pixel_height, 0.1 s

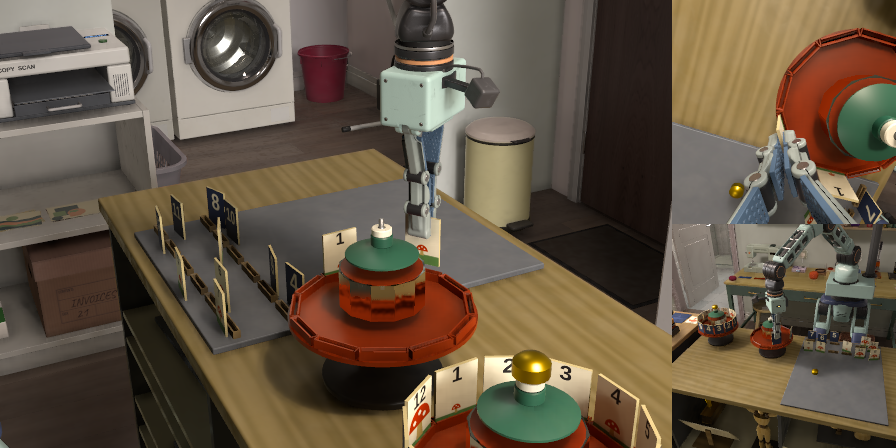R 89 421 964, 0 100 0, -52 0 -85, 2. Base. Camera 582, -1 40 92, 100 3 0

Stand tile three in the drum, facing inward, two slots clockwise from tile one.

R421220159500500500498 B500500500
